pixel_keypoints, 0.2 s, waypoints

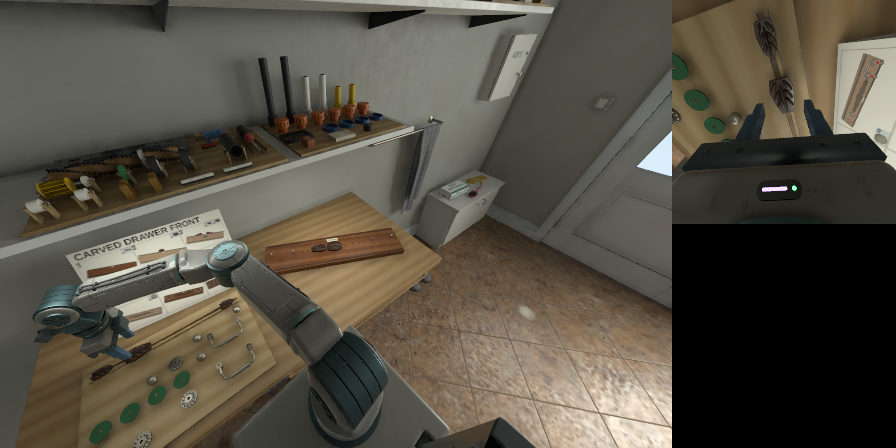R -602 347 644, 0 75 66, -46 -59 67, 54. Base. Camera 766, 0 -75 -67

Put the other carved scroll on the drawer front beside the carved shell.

R262655507289701506292665506 B500500500
